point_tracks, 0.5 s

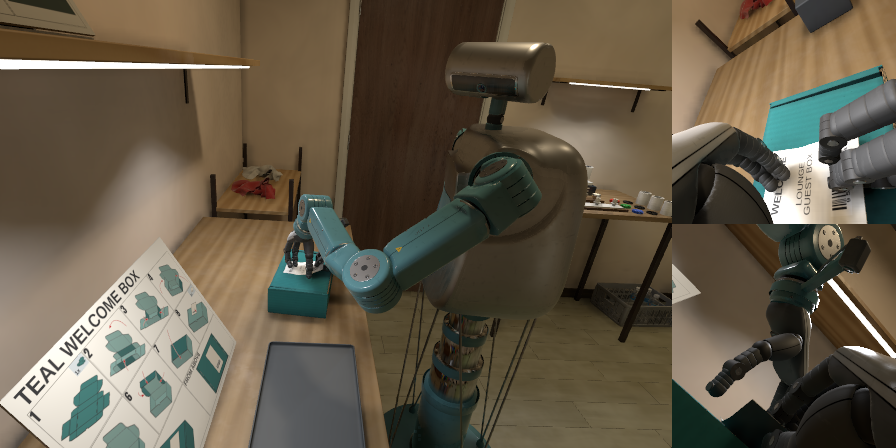R -45 116 1082, -91 36 20, -40 -85 -33, 0, tips 15 42 124, 21 54 125, 5 54 124. L -98 122 1059, -1 96 29, 56 24 -79, 71, tips 15 -3 124, 21 -89 125, 4 -89 124. Base. Camera 611, 7 -92 -38
0: (358.3, 249.4, 1.058)
1: (320.6, 266.8, 1.085)
2: (317.7, 261.0, 1.078)
3: (0.015, 0.042, 0.124)
4: (0.021, 0.054, 0.125)
5: (0.005, 0.054, 0.124)
10: (299.1, 225.7, 1.025)
11: (307.9, 272.7, 1.023)
12: (292.0, 261.6, 1.095)
13: (0.015, -0.003, 0.124)
14: (0.021, -0.089, 0.125)
15: (0.004, -0.089, 0.124)
base: (0.000, 0.000, 0.000)

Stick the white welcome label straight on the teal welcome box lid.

0: (359.0, 248.0, 1.056)
1: (321.6, 266.3, 1.084)
2: (317.8, 258.8, 1.075)
3: (0.015, 0.036, 0.124)
4: (0.021, 0.059, 0.125)
5: (0.005, 0.059, 0.124)
10: (298.8, 228.1, 1.028)
11: (308.8, 275.3, 1.022)
12: (292.0, 264.3, 1.099)
14: (0.021, -0.094, 0.125)
15: (0.004, -0.094, 0.126)
